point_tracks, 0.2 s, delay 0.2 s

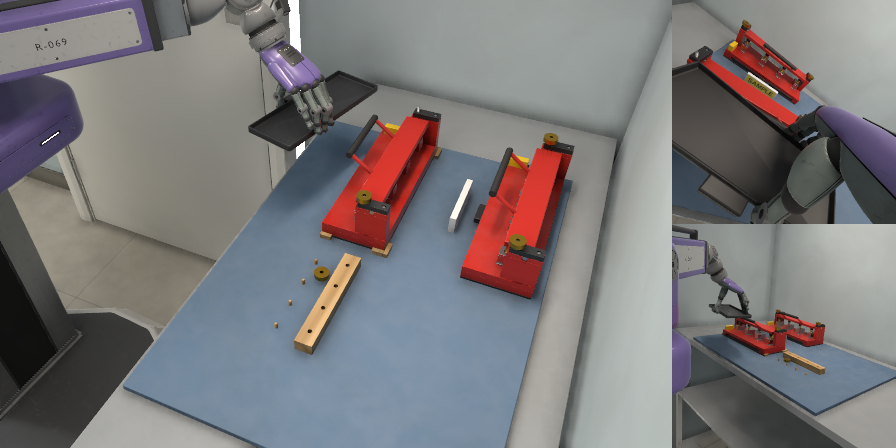R -57 -202 1128, -1 73 69, 82 40 -41, 93, tips 15 -8 122, 21 101 120, 4 100 123, -13 100 120, -28 95 102. Base. Camera 820, 0 -72 -69
0: (301.4, 51.2, 1.046)
1: (279.0, 101.8, 1.152)
2: (328.7, 122.1, 1.105)
3: (0.015, -0.008, 0.122)
4: (0.021, 0.101, 0.120)
5: (0.004, 0.100, 0.123)
6: (-0.013, 0.100, 0.120)
7: (-0.028, 0.095, 0.102)
base: (0.000, 0.000, 0.000)

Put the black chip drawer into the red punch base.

0: (305.0, 85.6, 1.105)
1: (285.6, 132.3, 1.207)
2: (328.3, 148.9, 1.170)
3: (0.014, 0.013, 0.124)
4: (0.021, 0.093, 0.122)
5: (0.004, 0.091, 0.123)
6: (-0.013, 0.096, 0.120)
